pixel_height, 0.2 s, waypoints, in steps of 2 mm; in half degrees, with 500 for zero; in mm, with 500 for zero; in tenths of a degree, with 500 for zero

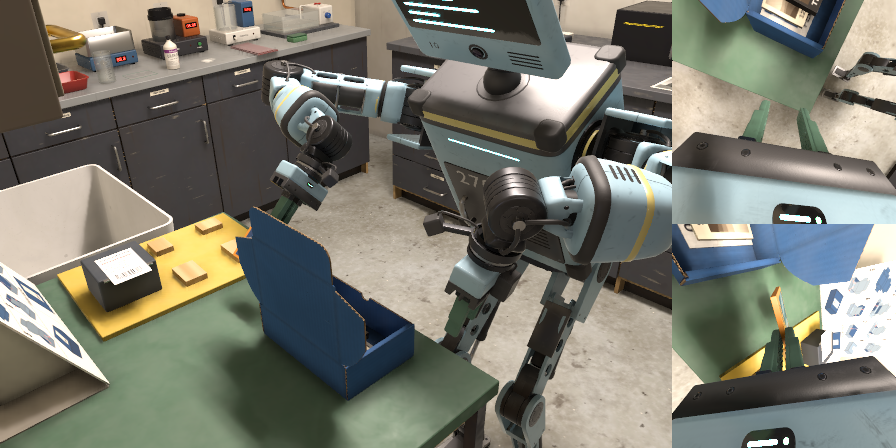R -150 561 1014, -56 68 -47, -51 -73 -45, 6. L 155 540 682, -22 96 16, 63 2 77, 39. Base. Camera 1562, -2 48 88, 100 5 0

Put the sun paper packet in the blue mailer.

R291238501500500500494 L461318511500500500500
